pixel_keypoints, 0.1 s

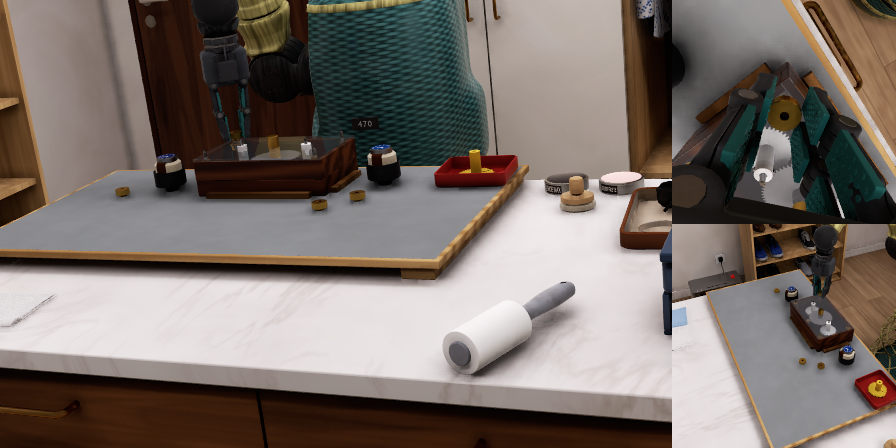R -189 -179 2082, 13 95 28, 97 -18 17, 24. Camera 540, -13 -95 -29

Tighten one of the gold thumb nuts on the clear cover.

R388258500384357499413350500
